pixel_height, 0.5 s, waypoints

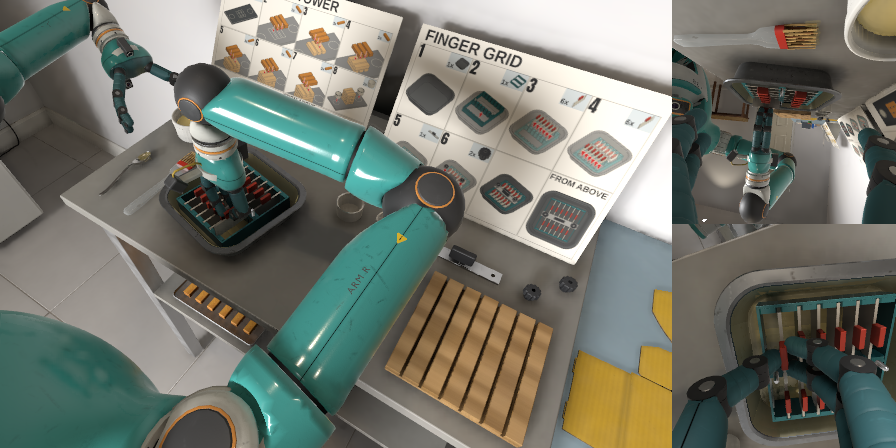R -162 522 445, -5 100 6, -70 -7 71, 1, tips 0 -9 145, 12 8 146, -12 9 147. L -318 471 655, 62 49 -61, 68 6 73, 126, tips 0 75 146, 12 -73 146, -12 -73 146. Camera 594, 3 78 63, 100 -4 0

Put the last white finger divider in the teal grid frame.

R231211063499500501499t500510495i500492497m500493496 L162107123t500500500i500500500m500500500
